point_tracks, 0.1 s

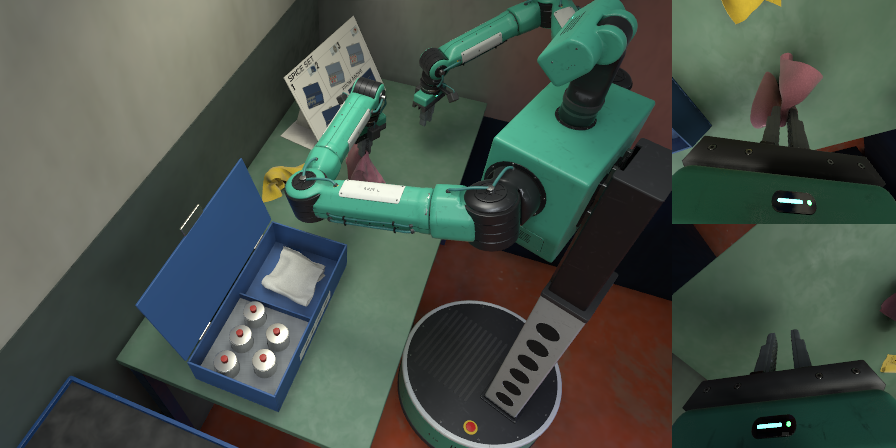R 289 -336 1716, 1 63 78, -67 59 -46, 20. L 84 -215 1571, 0 62 78, 80 -47 38, 11. Base. Camera 2135, -1 -62 -78
0: (429.6, 87.8, 1.623)
1: (428.4, 115.5, 1.725)
2: (421.1, 121.7, 1.707)
10: (365.5, 118.2, 1.477)
11: (367.8, 147.8, 1.576)
12: (359.6, 152.2, 1.565)
base: (0.000, 0.000, 0.000)

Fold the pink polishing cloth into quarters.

0: (429.6, 87.8, 1.623)
1: (428.4, 115.5, 1.726)
2: (421.1, 121.7, 1.707)
10: (361.6, 117.9, 1.455)
11: (364.2, 148.7, 1.552)
12: (356.1, 151.8, 1.545)
